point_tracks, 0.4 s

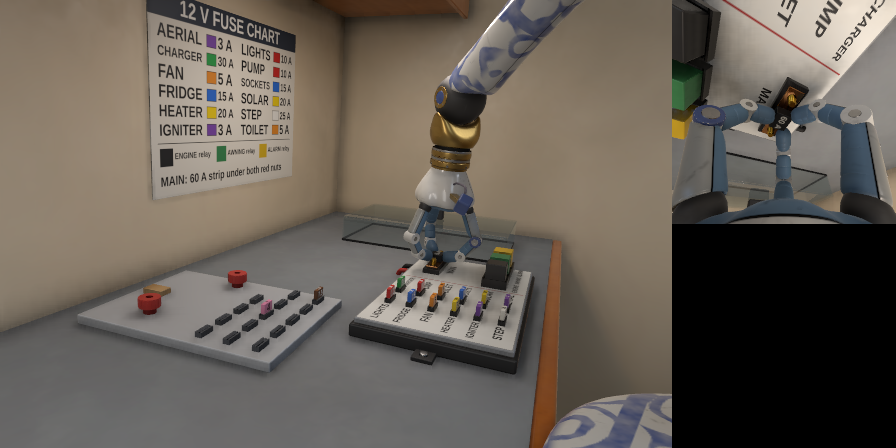R 159 56 802, -9 95 29, -89 -21 40, 21, tips 0 -20 132, 16 8 132, -16 8 132. Base. Camera 254, 5 -98 -21
0: (445.0, 185.1, 0.766)
1: (445.8, 260.4, 0.793)
2: (421.2, 254.5, 0.810)
3: (0.000, -0.020, 0.132)
4: (0.016, 0.008, 0.132)
5: (-0.016, 0.008, 0.132)
base: (0.000, 0.000, 0.000)

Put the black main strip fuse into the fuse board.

0: (444.9, 186.9, 0.767)
1: (447.4, 262.5, 0.793)
2: (419.3, 255.6, 0.811)
3: (0.000, -0.023, 0.132)
4: (0.019, 0.010, 0.132)
5: (-0.019, 0.010, 0.132)
